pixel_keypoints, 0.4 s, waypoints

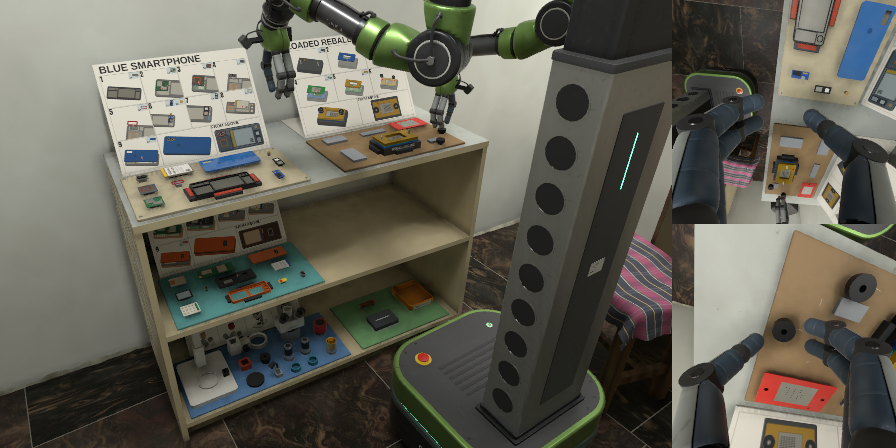R 332 -318 1608, -2 88 48, -61 37 -70, 39, tips 0 -29 145, 12 27 146, -12 28 146. L -137 -315 1205, 1 86 51, -52 -43 73, 39, tips 0 28 145, 12 -28 147, -12 -28 146. Base. Camera 1365, 0 -86 -52

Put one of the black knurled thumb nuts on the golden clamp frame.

R609297506608351505601357509t500500500i500500500m500500500 L437216500t500500500i500500500m500500500 B500500500
